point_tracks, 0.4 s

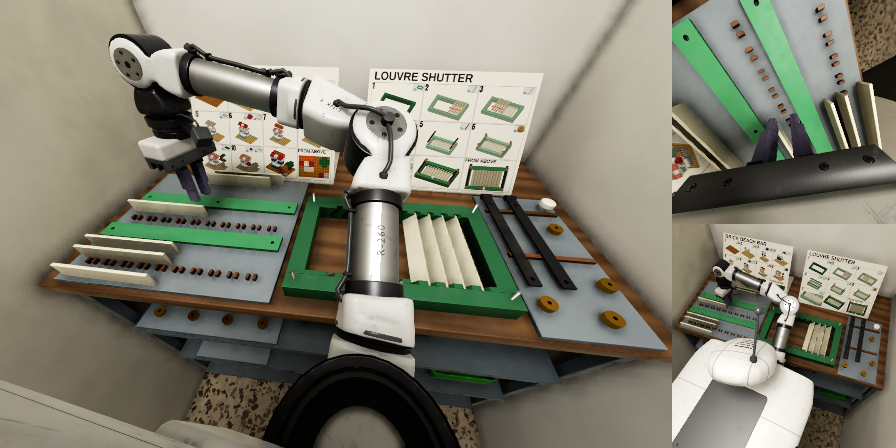R -288 -67 481, -4 77 63, -34 59 -73, 18. Base. Camera 1228, 0 -70 -72
0: (175.2, 132.8, 0.404)
1: (205.1, 186.8, 0.494)
2: (191.0, 195.6, 0.467)
base: (0.000, 0.000, 0.000)

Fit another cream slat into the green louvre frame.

0: (115.5, 130.6, 0.409)
1: (159.3, 180.1, 0.508)
2: (147.2, 190.5, 0.482)
